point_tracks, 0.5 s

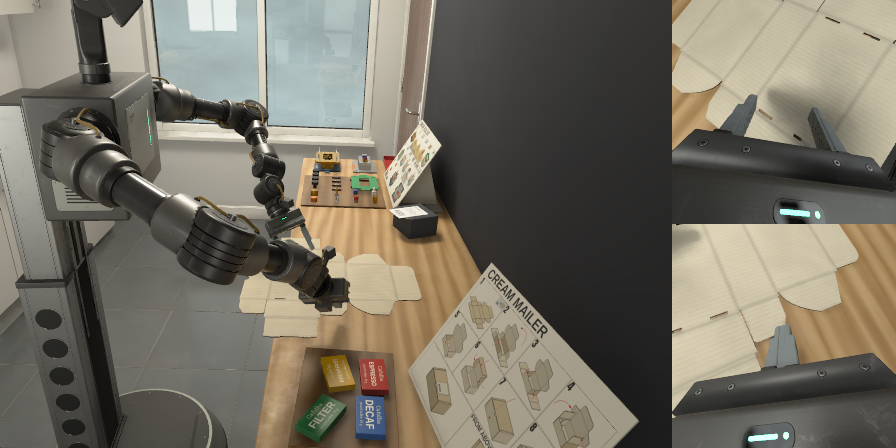R 3 196 1258, 31 42 85, 95 -9 -31, 0. L -110 83 1505, 44 89 -12, -87 40 -28, 72. Base. Camera 746, 4 -91 -41
0: (320.0, 286.9, 1.156)
1: (332.6, 302.1, 1.261)
2: (340.2, 301.8, 1.255)
10: (280.4, 215.2, 1.519)
11: (283.9, 257.4, 1.492)
12: (311.6, 244.5, 1.518)
base: (0.000, 0.000, 0.000)

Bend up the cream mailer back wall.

0: (332.4, 306.5, 1.144)
1: (341.7, 303.5, 1.262)
2: (349.4, 304.6, 1.256)
10: (267.3, 227.9, 1.502)
11: (266.1, 268.1, 1.429)
12: (303.0, 255.1, 1.487)
